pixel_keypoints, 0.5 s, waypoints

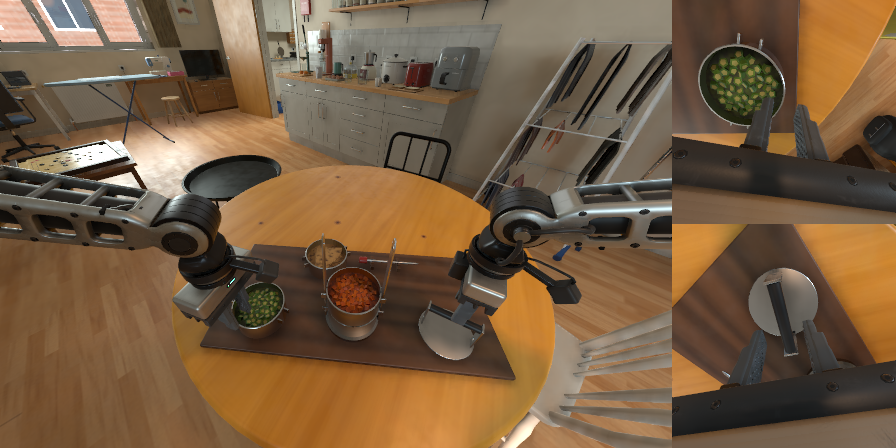R 232 152 414, 0 77 63, -51 55 -67, 41. L -177 163 405, 1 77 63, -33 60 -73, 24. Base. Camera 496, 0 -77 -63

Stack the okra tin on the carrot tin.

R651557500 L380579540394655535410623532 B500500500
